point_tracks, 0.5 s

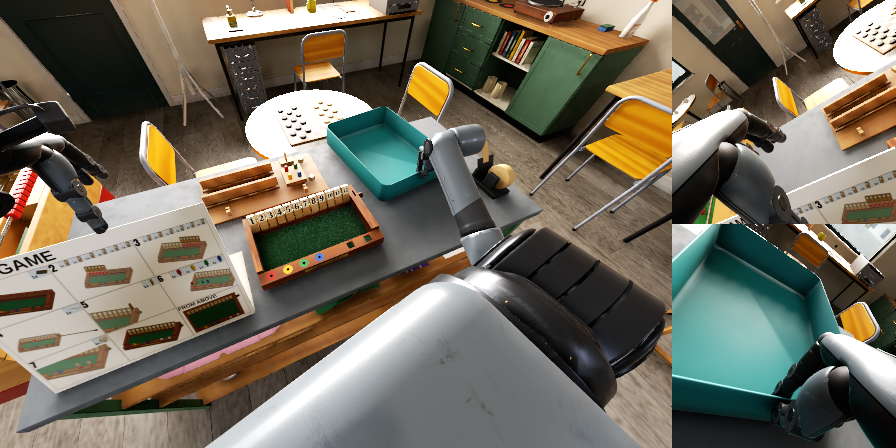R 288 -171 812, 0 59 80, -12 -80 59, 0, tips 15 38 123, 24 50 125, 6 44 67, -13 40 59. L -363 -39 362, 0 59 81, 56 67 -49, 96, tips 17 13 122, 29 -106 123, 6 -107 125, -18 -107 121. Base. Head -34 54. Camera 624, 0 -59 -81
0: (432.5, 141.1, 0.715)
1: (421.7, 174.1, 0.806)
2: (419.7, 170.1, 0.817)
3: (0.015, 0.038, 0.123)
4: (0.024, 0.050, 0.125)
5: (0.006, 0.044, 0.067)
6: (-0.013, 0.040, 0.059)
10: (4.4, 122.7, 0.265)
11: (96.1, 222.5, 0.334)
12: (90.5, 174.5, 0.390)
13: (0.017, 0.013, 0.122)
14: (0.029, -0.106, 0.123)
15: (0.006, -0.107, 0.125)
16: (-0.018, -0.107, 0.121)
base: (0.000, 0.000, 0.000)
head: (-0.594, 0.943)

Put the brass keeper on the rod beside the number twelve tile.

0: (450.6, 154.0, 0.679)
1: (437.3, 187.0, 0.770)
2: (435.0, 182.6, 0.782)
3: (0.020, 0.057, 0.116)
4: (0.022, 0.031, 0.115)
5: (0.006, 0.044, 0.064)
6: (-0.013, 0.042, 0.056)
10: (3.7, 123.0, 0.264)
11: (95.7, 222.9, 0.333)
12: (90.1, 174.7, 0.390)
